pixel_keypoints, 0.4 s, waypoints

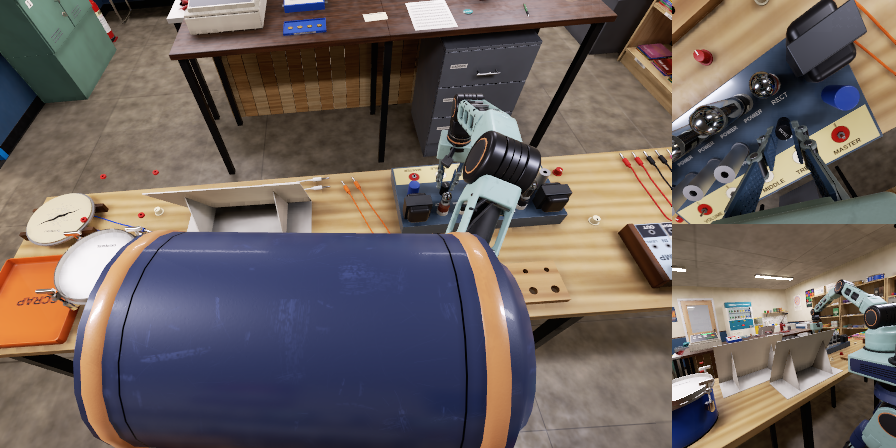R 345 -129 1091, 7 56 82, -96 -18 21, 25. Base. Camera 945, -6 -57 -82

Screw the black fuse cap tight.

R616396501615439502603435500 B500500500
